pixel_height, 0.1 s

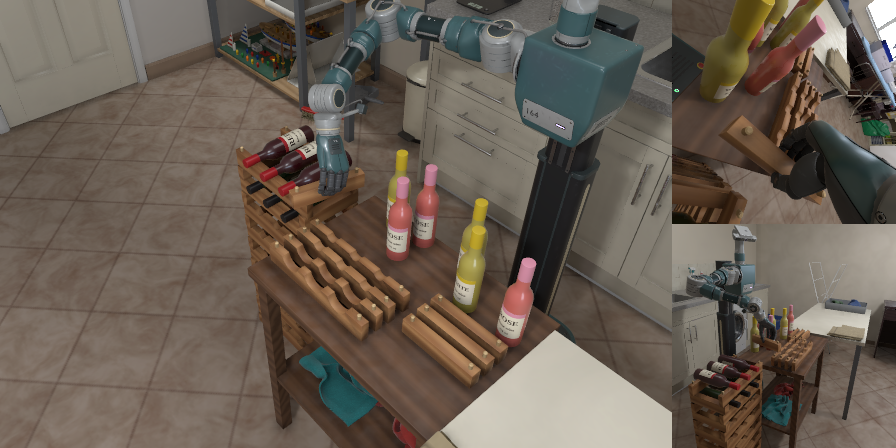R -27 993 1262, -28 95 9, 42 21 -88, 23, tips 15 29 125, 23 67 125, 4 67 125, -13 73 122, -28 75 109. Base. Camera 1146, -1 67 74, 100 1 0

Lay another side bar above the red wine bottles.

R328171149501486499485t501521494i498491498m500490496l500500500 B500500500
